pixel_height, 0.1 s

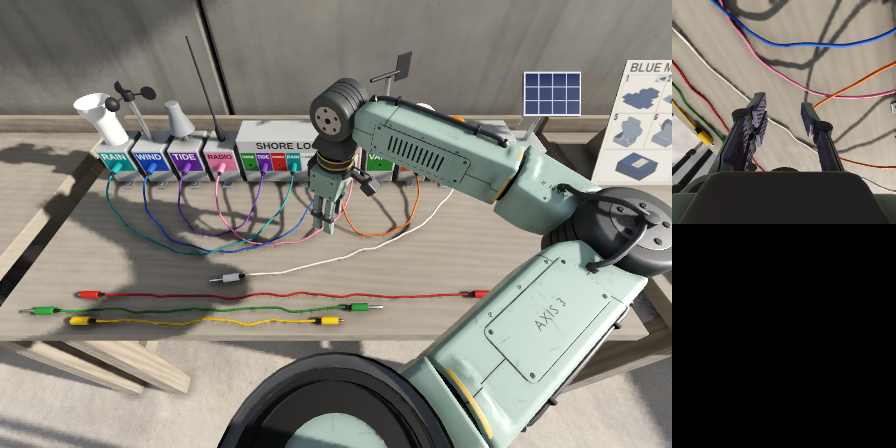R -13 474 417, -8 100 5, 48 -1 88, 45. Base. Head 0 50. Camera 563, 0 77 64, 100 0 0

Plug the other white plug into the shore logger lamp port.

R305224087499480500500
